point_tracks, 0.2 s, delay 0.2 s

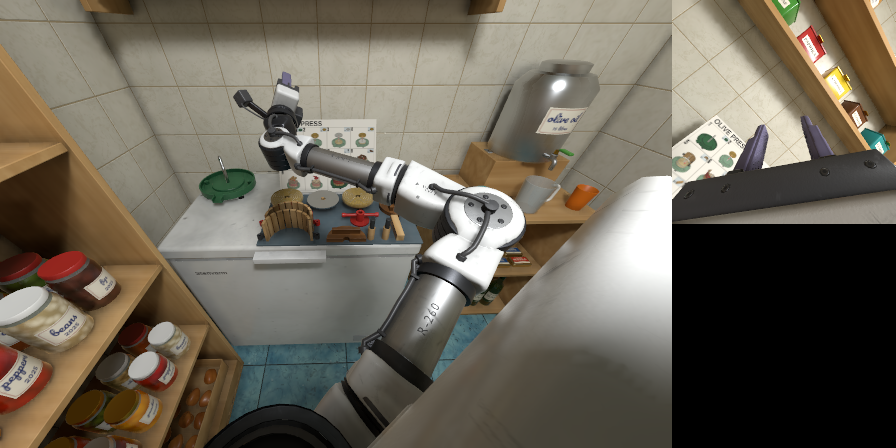R -131 -337 557, -9 -85 52, 44 -50 -75, 46. Base. Head -35 41. Camera 549, 0 -76 -65
0: (280.6, 116.9, 0.495)
1: (278.9, 99.8, 0.582)
2: (285.9, 74.4, 0.533)
base: (0.000, 0.000, 0.000)
head: (-0.604, 0.714)

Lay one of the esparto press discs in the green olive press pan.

0: (284.2, 152.5, 0.512)
1: (294.4, 151.2, 0.629)
2: (301.0, 128.0, 0.593)
